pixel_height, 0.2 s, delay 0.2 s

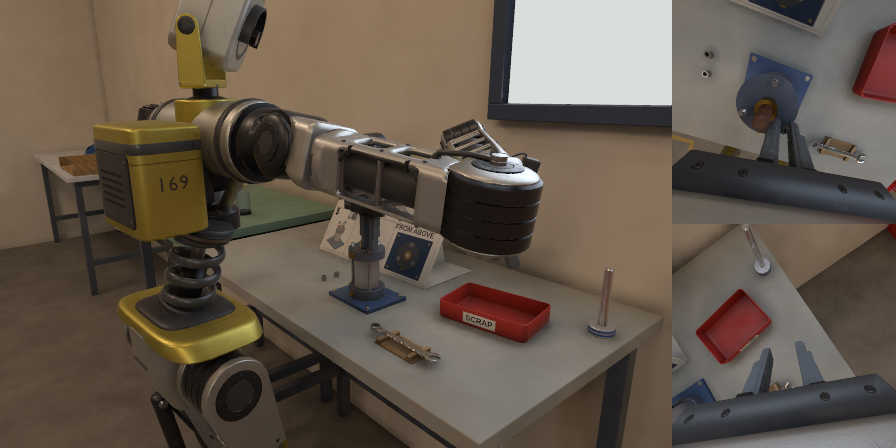R 276 274 777, 39 91 11, 28 0 -96, 32. L 68 328 1032, 0 100 1, 69 0 -73, 12. Base. Camera 473, 0 26 96, 100 2 0

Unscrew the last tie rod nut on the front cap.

R503255199500500500500 L368242145500392499488 B500500500
